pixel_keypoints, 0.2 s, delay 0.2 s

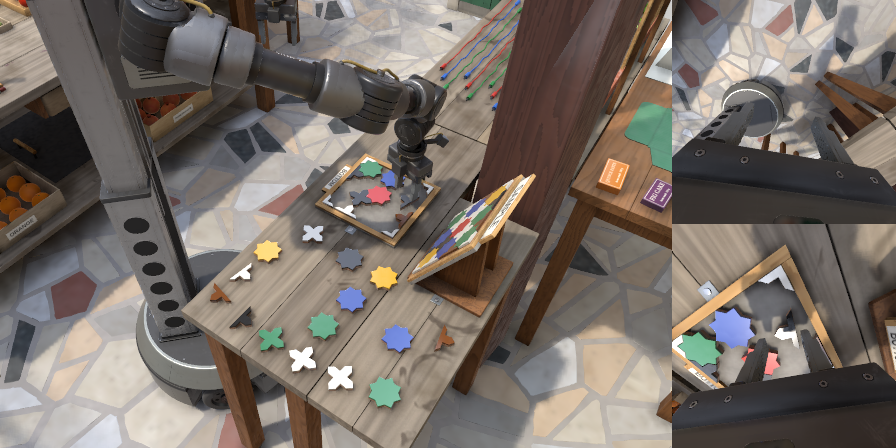R 178 -88 1447, 0 66 75, 61 60 -53, 46. L -167 -538 1672, 0 67 75, 99 9 -7, 80. Base. Camera 1879, 0 -66 -75

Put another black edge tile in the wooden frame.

R573398504560439503577461504 L439166500 B500500500
